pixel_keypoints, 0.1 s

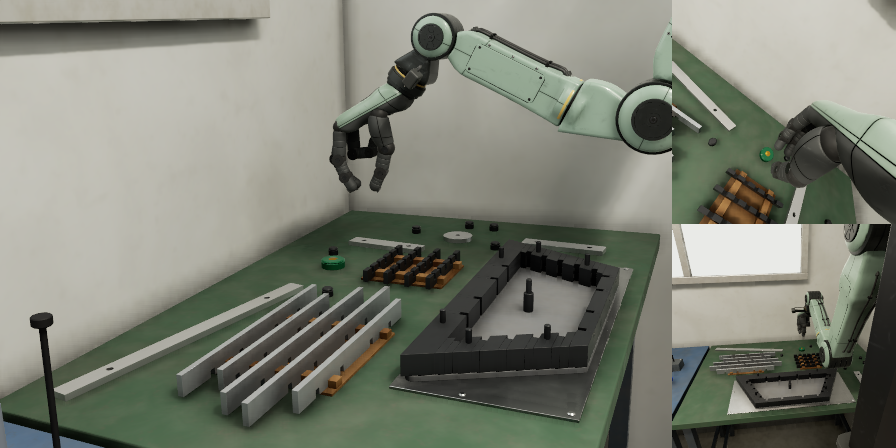R 46 -72 1294, 4 97 25, -92 -7 39, 19, tips 20 36 149, 31 74 150, 8 75 150, -14 49 80. Base. Camera 417, -4 -97 -25

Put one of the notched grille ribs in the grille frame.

R529347507540455508522453506t500501500i500499500m500498500r500500499
